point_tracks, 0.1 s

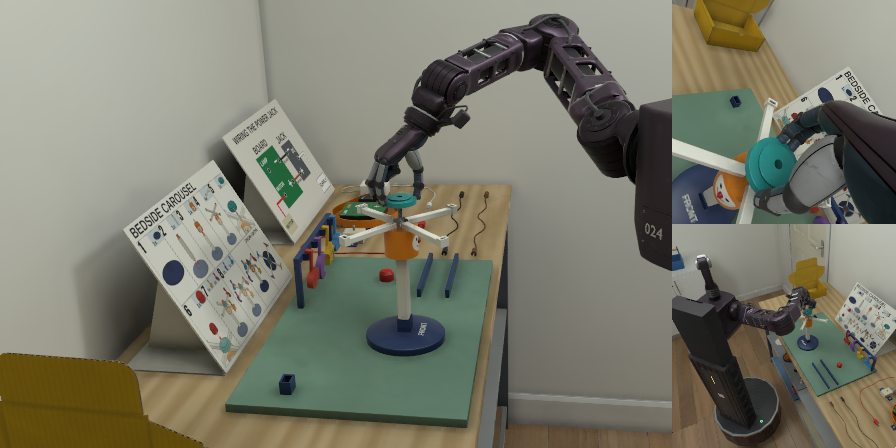R 106 -47 1455, 8 95 32, -95 17 -25, 47, tips 13 9 105, 20 68 106, 5 69 105, -8 36 47, -18 36 43. Base. Camera 730, -7 -94 -34
0: (393.6, 124.8, 1.417)
1: (416.9, 192.0, 1.463)
2: (379.2, 198.4, 1.447)
3: (0.013, 0.009, 0.105)
4: (0.020, 0.068, 0.106)
5: (0.005, 0.069, 0.105)
6: (-0.008, 0.036, 0.047)
7: (-0.018, 0.036, 0.043)
base: (0.000, 0.000, 0.000)

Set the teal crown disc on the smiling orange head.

0: (392.6, 126.7, 1.419)
1: (412.5, 194.3, 1.463)
2: (383.3, 199.6, 1.450)
3: (0.014, 0.025, 0.103)
4: (0.019, 0.060, 0.105)
5: (0.005, 0.062, 0.104)
6: (-0.008, 0.036, 0.046)
